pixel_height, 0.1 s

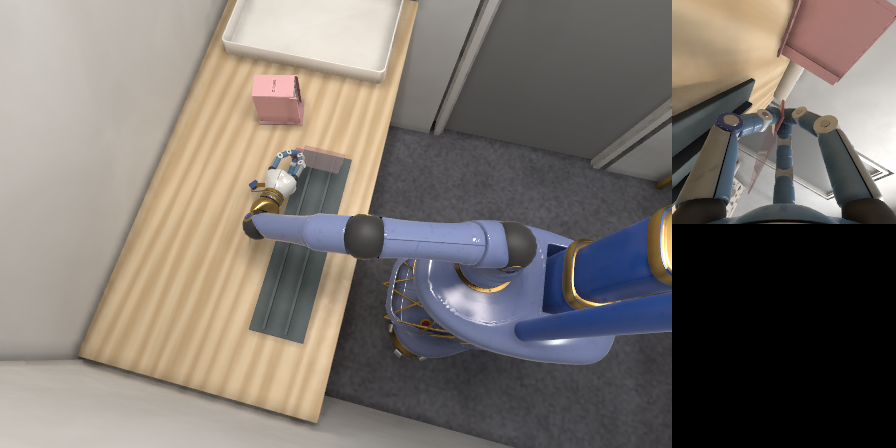R -129 1030 542, 33 24 91, 12 -97 21, 0, tips 0 -13 145, 5 1 145, -5 3 145. Base. Camera 1106, -1 95 31, 100 1 0

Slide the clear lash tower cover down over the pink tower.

R294151089500500501503t500511494i484493489m516490488 B500500500
